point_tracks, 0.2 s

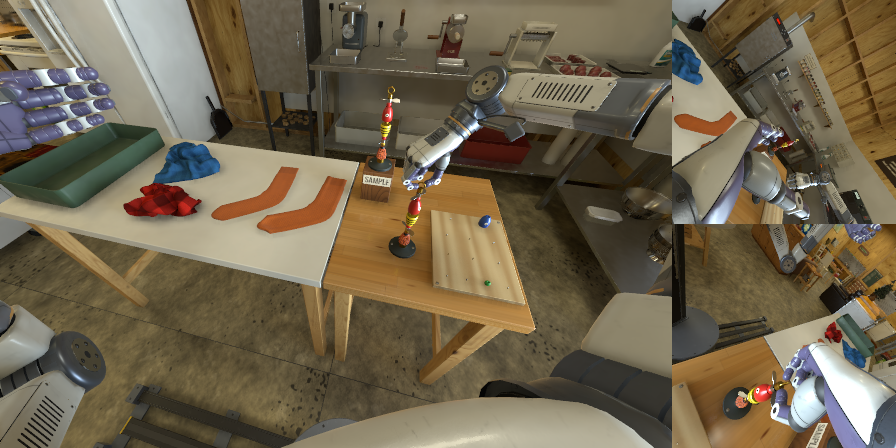R 196 -84 579, 0 68 73, -96 20 -19, 6, tips 18 31 106, 18 61 108, 6 44 74, -10 41 66, -22 40 59. L -293 -146 257, 97 -22 11, 22 56 -80, 96, tips 15 12 123, 21 -106 124, 4 -106 125, -13 -107 122, -28 -104 102. Camera 1386, 0 -69 -73
0: (433.2, 139.8, 0.491)
1: (423.1, 186.3, 0.581)
2: (413.2, 188.1, 0.576)
3: (0.018, 0.031, 0.106)
4: (0.018, 0.061, 0.108)
5: (0.006, 0.044, 0.074)
6: (-0.010, 0.041, 0.066)
7: (-0.022, 0.040, 0.059)
10: (-75.7, 102.8, 0.244)
11: (9.2, 90.9, 0.211)
12: (88.5, 78.8, 0.304)
13: (0.015, 0.012, 0.123)
14: (0.021, -0.106, 0.124)
15: (0.004, -0.106, 0.125)
16: (-0.013, -0.107, 0.122)
17: (-0.028, -0.104, 0.102)

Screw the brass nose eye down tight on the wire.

0: (432.1, 140.0, 0.491)
1: (421.6, 186.2, 0.582)
2: (413.2, 188.5, 0.576)
3: (0.018, 0.032, 0.106)
4: (0.018, 0.058, 0.108)
7: (-0.021, 0.040, 0.059)
10: (-75.9, 102.9, 0.244)
11: (8.9, 91.0, 0.211)
12: (88.3, 78.9, 0.304)
